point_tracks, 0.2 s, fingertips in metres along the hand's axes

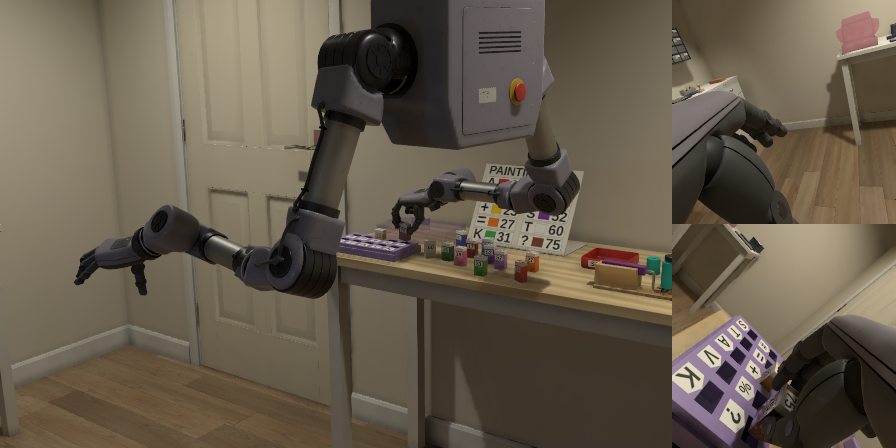R 191 9 2176, -18 81 56, -78 -47 43, 24, tips 15 28 124, 22 67 125, 5 67 125, -12 43 56, -28 40 50. L -447 114 1594, -25 77 59, 94 33 -3, 96, tips 15 12 123, 26 -105 124, 5 -106 125, -16 -106 122, -40 -102 103. Base. Camera 572, -3 -97 -22
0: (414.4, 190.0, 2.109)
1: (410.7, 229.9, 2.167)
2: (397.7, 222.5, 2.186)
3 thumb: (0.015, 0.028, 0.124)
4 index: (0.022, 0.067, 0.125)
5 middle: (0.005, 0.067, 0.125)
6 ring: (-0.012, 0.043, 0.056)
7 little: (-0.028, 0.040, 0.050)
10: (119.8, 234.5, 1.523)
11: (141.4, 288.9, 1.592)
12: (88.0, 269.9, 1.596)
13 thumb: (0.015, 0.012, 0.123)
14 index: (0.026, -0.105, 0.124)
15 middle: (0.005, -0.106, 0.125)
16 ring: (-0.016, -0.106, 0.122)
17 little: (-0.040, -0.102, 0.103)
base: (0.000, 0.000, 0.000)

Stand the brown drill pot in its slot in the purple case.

0: (414.0, 191.3, 2.112)
1: (408.8, 230.2, 2.171)
2: (399.7, 225.6, 2.183)
3 thumb: (0.016, 0.043, 0.119)
4 index: (0.021, 0.061, 0.123)
5 middle: (0.005, 0.060, 0.122)
6 ring: (-0.012, 0.042, 0.056)
7 little: (-0.027, 0.040, 0.051)
10: (119.7, 234.3, 1.523)
11: (141.4, 288.8, 1.592)
12: (87.9, 269.7, 1.596)
